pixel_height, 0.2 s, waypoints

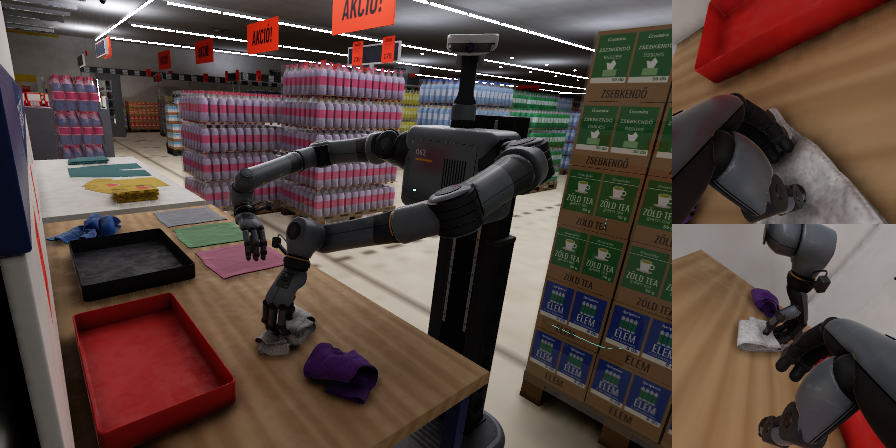R -215 435 1085, 13 94 -32, 36 -34 -87, 50, tips 17 13 123, 27 80 125, 6 80 125, -16 80 121. L -108 507 839, 10 98 18, 49 -21 85, 34, tips 17 -22 123, 26 -73 124, 6 -72 124, -15 -70 121. Base. Camera 537, 1 29 96, 100 -4 0

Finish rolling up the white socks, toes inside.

R256254102500500500501t500500500i500500500r500500500 L282321029500500500485t501487498i500506499m500503499r500503500
